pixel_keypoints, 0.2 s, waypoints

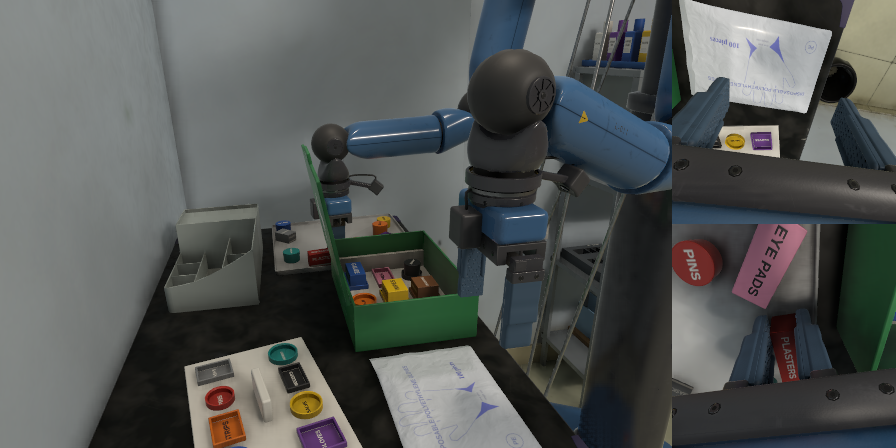R 0 54 992, 4 93 36, 26 33 -91, 23. L 166 90 510, 3 94 34, 15 33 -93, 94. Base. Camera 432, -5 -93 -35

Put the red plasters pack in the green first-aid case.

R496444494496522492501532497 L662464500 B500500500
